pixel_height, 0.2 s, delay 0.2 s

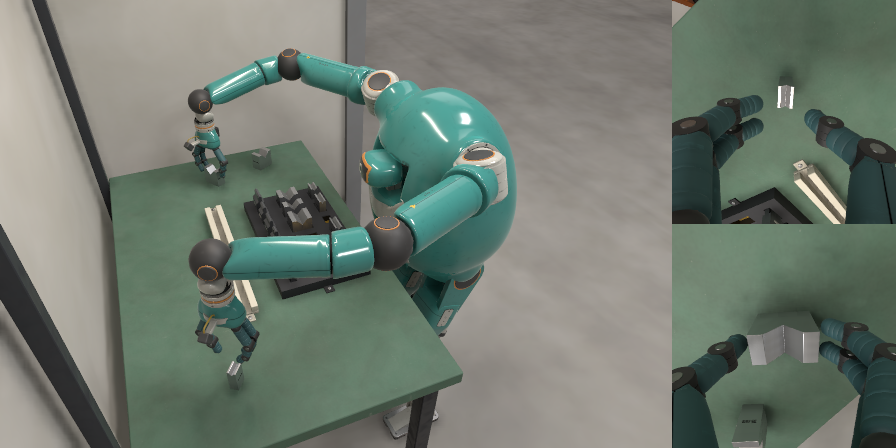R -405 876 1391, 0 100 0, -81 0 58, 65, tips 0 -42 145, 12 40 147, -12 40 147. L -214 807 623, 0 100 -1, -97 0 26, 36, tips 0 27 146, 12 -26 147, -12 -26 147. Base. Camera 926, 0 62 78, 100 1 0

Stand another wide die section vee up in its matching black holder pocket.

R212169048500500500489t500505500i500495500m500495500 L229348118500500500491t500495499i500502500m500503500 B500500500
